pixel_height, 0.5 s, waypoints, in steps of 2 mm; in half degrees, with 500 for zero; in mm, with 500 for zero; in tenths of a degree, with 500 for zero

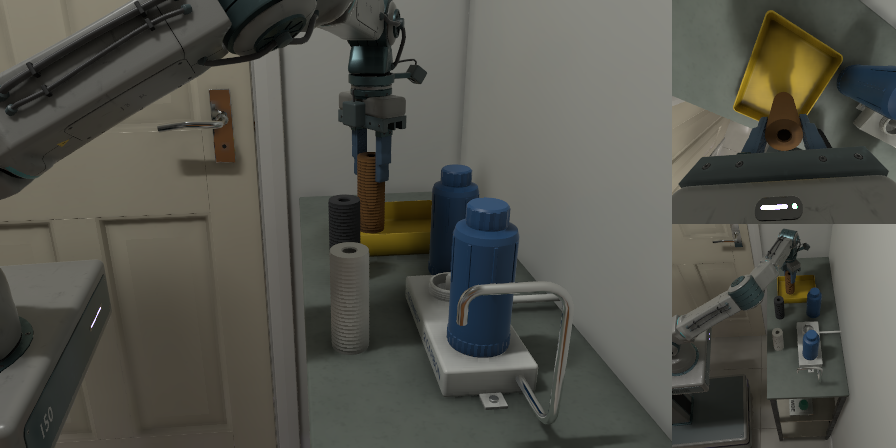R 51 273 918, 0 100 -1, 60 -1 -80, 44. Base. Camera 1260, -1 37 93, 100 2 0

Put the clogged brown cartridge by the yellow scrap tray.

R370184482500500500494 B500500500
